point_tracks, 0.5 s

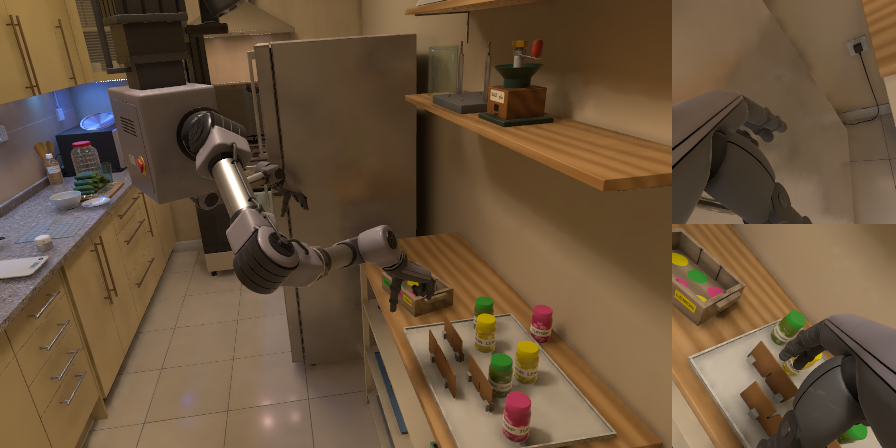R 189 194 1187, 6 92 38, 85 -25 46, 91, tips 15 -7 124, 25 99 126, 5 100 125, -11 40 66, -27 37 60. L -178 -57 1990, 6 92 38, -79 28 -54, 96, tips 15 12 123, 26 -105 124, 5 -106 125, -16 -106 122, -40 -102 103. Base. Camera 1699, -6 -92 -38
0: (409.2, 257.1, 1.141)
1: (391.8, 306.3, 1.161)
2: (425.7, 292.3, 1.212)
3: (0.015, -0.007, 0.124)
4: (0.025, 0.099, 0.126)
5: (0.005, 0.100, 0.125)
6: (-0.011, 0.040, 0.066)
7: (-0.027, 0.037, 0.060)
10: (290.6, 182.9, 1.944)
11: (281.8, 213.3, 1.959)
12: (304.6, 206.2, 2.021)
13: (0.015, 0.012, 0.123)
14: (0.026, -0.105, 0.124)
15: (0.005, -0.106, 0.125)
16: (-0.016, -0.106, 0.122)
17: (-0.040, -0.102, 0.103)
base: (0.000, 0.000, 0.000)

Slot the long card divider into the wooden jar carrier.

0: (433.7, 285.1, 1.124)
1: (419.2, 329.2, 1.163)
2: (446.5, 324.2, 1.175)
3: (0.015, 0.014, 0.125)
4: (0.023, 0.079, 0.126)
5: (0.005, 0.079, 0.125)
10: (290.7, 183.0, 1.944)
11: (281.9, 213.3, 1.959)
12: (304.7, 206.3, 2.021)
